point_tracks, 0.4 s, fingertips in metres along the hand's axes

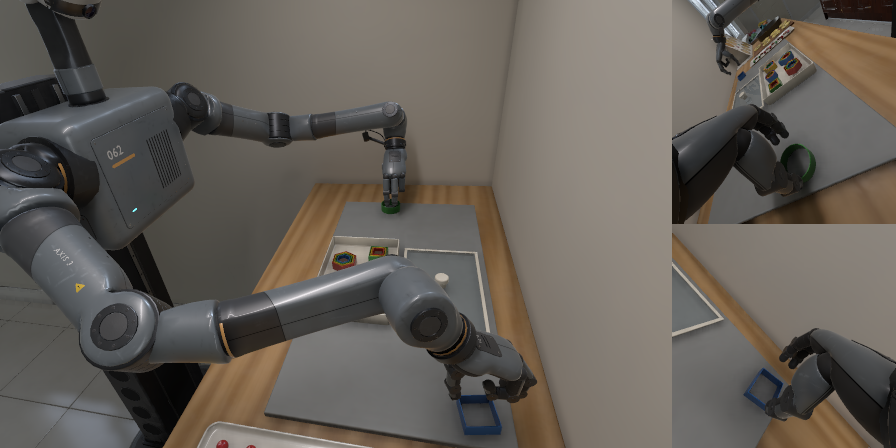R 216 243 560, 9 85 53, 100 -9 -2, 61, tips 16 8 124, 27 85 125, 6 85 125, -13 40 66. L 165 -87 1148, 9 84 53, 10 -53 84, 59, tips 16 -9 124, 27 -85 125, 6 -85 125, -13 -40 66. Base. Camera 606, -9 -85 -53
0: (491.3, 330.8, 0.497)
1: (453.7, 389.8, 0.561)
2: (508.4, 385.0, 0.560)
3 thumb: (0.016, 0.008, 0.124)
4 index: (0.027, 0.085, 0.125)
5 middle: (0.006, 0.085, 0.125)
6 ring: (-0.013, 0.040, 0.066)
10: (388.9, 157.1, 1.084)
11: (389.2, 188.2, 1.181)
12: (389.7, 200.6, 1.115)
13 thumb: (0.016, -0.009, 0.124)
14 index: (0.027, -0.085, 0.125)
15 middle: (0.006, -0.085, 0.125)
16 ring: (-0.013, -0.040, 0.066)
base: (0.000, 0.000, 0.000)

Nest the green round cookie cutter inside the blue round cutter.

0: (491.3, 330.8, 0.497)
1: (453.7, 389.7, 0.561)
2: (508.4, 385.0, 0.560)
3 thumb: (0.016, 0.007, 0.124)
5 middle: (0.006, 0.086, 0.125)
10: (389.1, 160.9, 1.093)
11: (389.3, 191.1, 1.192)
12: (389.9, 204.4, 1.121)
13 thumb: (0.017, -0.006, 0.124)
14 index: (0.028, -0.087, 0.125)
15 middle: (0.006, -0.087, 0.125)
